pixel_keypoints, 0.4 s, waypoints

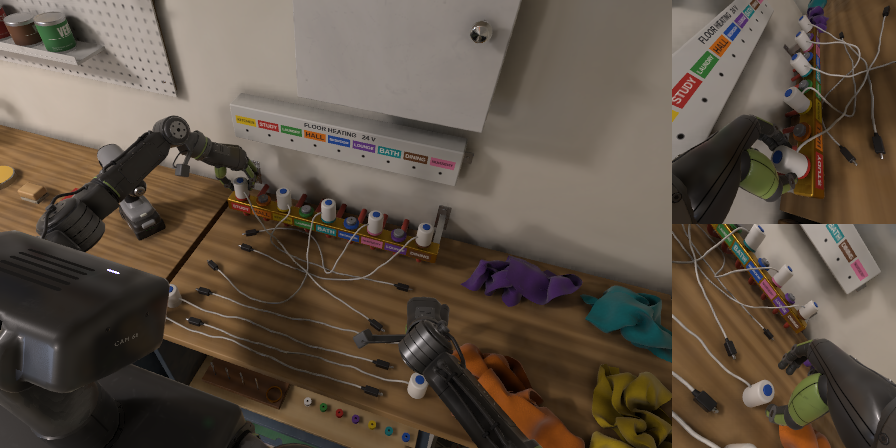R 167 219 894, 16 59 79, 13 -81 57, 52, tips 15 13 125, 24 80 125, 6 80 125, -10 40 66, -22 39 60. L -245 -99 1142, 9 59 80, -98 19 -2, 27, tips 13 -25 124, 23 -68 125, 5 -66 124, -10 -43 56, -22 -42 51. Base. Camera 875, 1 -70 -72

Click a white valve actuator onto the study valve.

R580620503581685502582635502t500500500i500500500r500500500l501500500 L392396507399447506411444505t505469489i499516496m500513495r500500500l500500500 B500500500
